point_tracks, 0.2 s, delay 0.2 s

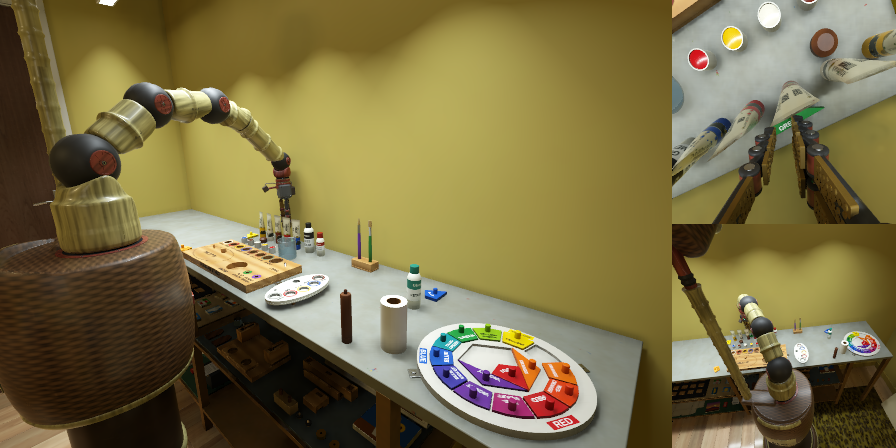R -220 -3 1487, 7 97 23, -33 -19 92, 19. Base. Camera 446, -3 -97 -25
0: (283.7, 196.2, 1.460)
1: (287.3, 223.3, 1.469)
2: (285.6, 221.6, 1.505)
base: (0.000, 0.000, 0.000)

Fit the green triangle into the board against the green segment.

0: (284.7, 206.9, 1.472)
1: (288.1, 233.8, 1.481)
2: (286.4, 231.9, 1.517)
